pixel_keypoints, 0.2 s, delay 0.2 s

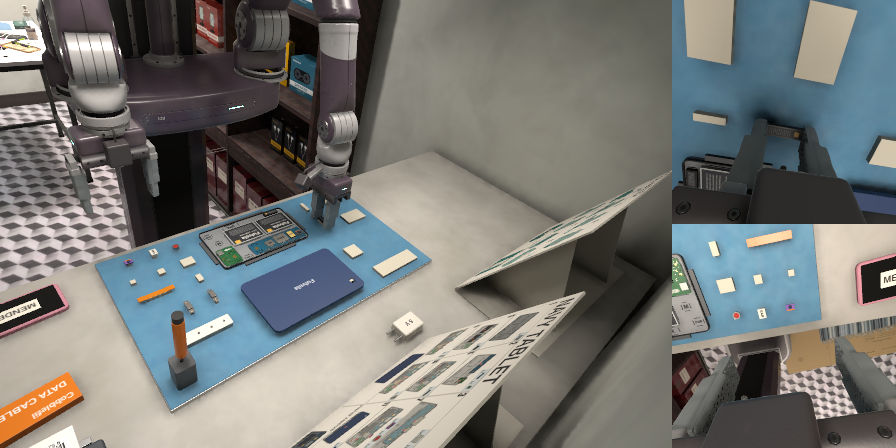R -362 -49 681, -15 79 60, -75 30 -58, 94. L -29 -14 920, -15 78 60, 64 54 -55, 33. Base. Camera 578, 14 -79 -60

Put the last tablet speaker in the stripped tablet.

R272357500 L493418495493494497480478494 B500500500
